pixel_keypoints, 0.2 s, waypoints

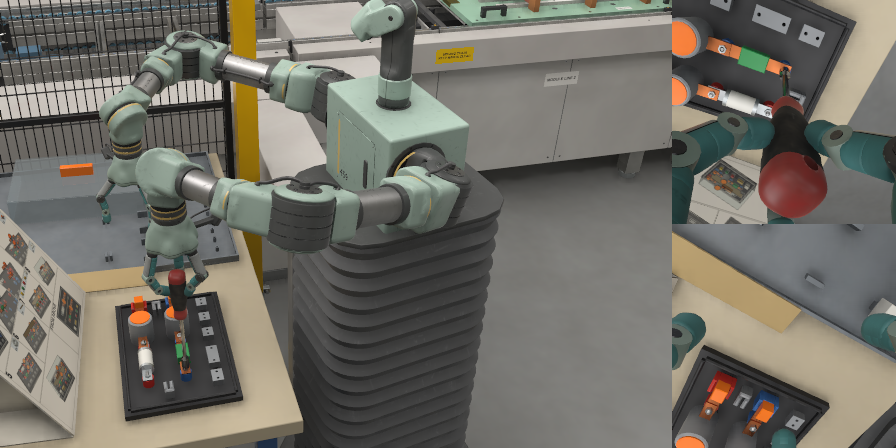R -437 -23 1811, -3 83 55, 96 -12 24, 104, tips 0 -60 147, 51 30 147, -52 30 147. L -286 112 1490, -2 83 56, 92 24 -32, 24, tips 0 23 144, 18 -5 144, -15 -11 144. Base. Camera 2027, 3 -83 -56

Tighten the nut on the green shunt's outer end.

R294411500t500500500i500500500m500500500 L335512502348598503334591501t499479489i489507494m517522486 B500500500
